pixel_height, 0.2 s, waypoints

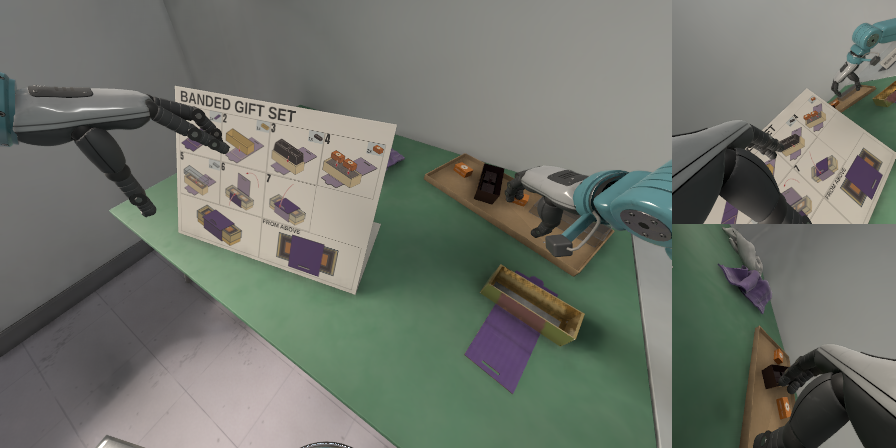R 344 330 326, 26 93 25, -18 -21 96, 62, tips 15 8 125, 21 85 126, 4 85 125. L -192 197 262, 32 93 15, -67 34 -66, 96, tips 15 12 123, 21 -106 124, 4 -106 125. Base. Camera 414, 0 74 67, 100 0 0

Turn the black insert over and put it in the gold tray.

R520204084499489497501t500499500i500500500m500500500 L183174217
